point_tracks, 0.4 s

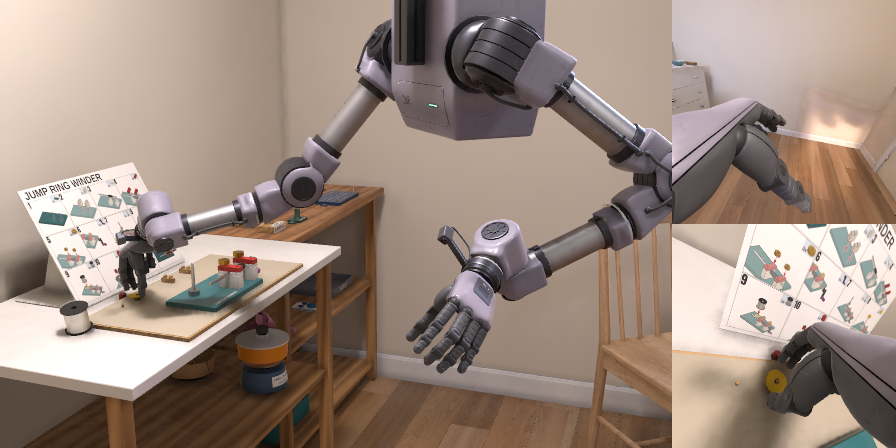R -459 146 1871, 2 97 24, -61 -18 77, 46, tips 15 16 124, 23 78 125, 5 77 125, -11 40 66, -27 38 59. L 122 173 1193, -69 72 0, -7 -6 100, 96, tips 15 12 123, 26 -105 124, 5 -106 125, -16 -106 122, -40 -102 103. Base. Camera 619, -2 -97 -24
0: (130.5, 236.0, 1.842)
1: (140.8, 290.2, 1.845)
2: (128.5, 283.2, 1.896)
3: (0.015, 0.016, 0.124)
4: (0.023, 0.078, 0.125)
5: (0.005, 0.077, 0.125)
6: (-0.011, 0.040, 0.066)
7: (-0.027, 0.038, 0.059)
10: (475.6, 282.6, 1.193)
11: (412.2, 333.8, 1.250)
12: (425.6, 350.4, 1.135)
13: (0.015, 0.012, 0.123)
14: (0.026, -0.105, 0.124)
15: (0.005, -0.106, 0.125)
16: (-0.016, -0.106, 0.122)
17: (-0.040, -0.102, 0.103)
base: (0.000, 0.000, 0.000)

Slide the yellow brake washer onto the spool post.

0: (131.0, 241.4, 1.844)
1: (141.1, 295.4, 1.848)
2: (128.9, 288.3, 1.899)
3: (0.015, 0.017, 0.124)
5: (0.005, 0.077, 0.126)
